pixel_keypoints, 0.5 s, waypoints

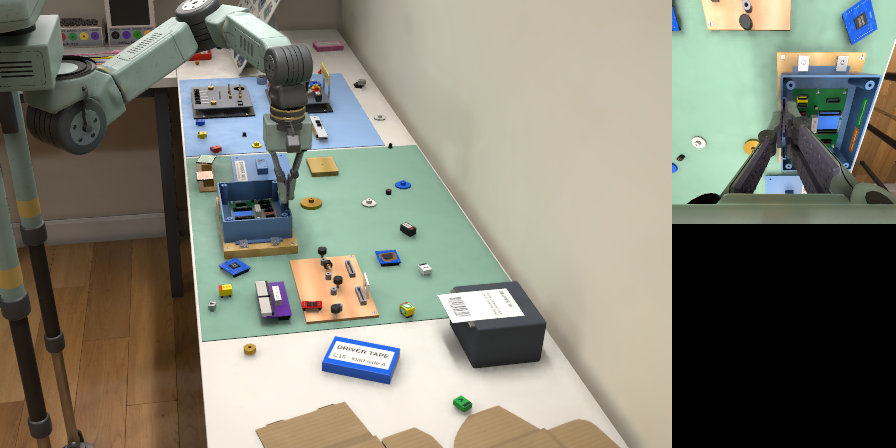R -93 -63 1582, -4 88 48, -98 6 -18, 2. Base. Camera 1578, 2 -88 -48

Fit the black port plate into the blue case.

R451370504455456503446457504 B500500500
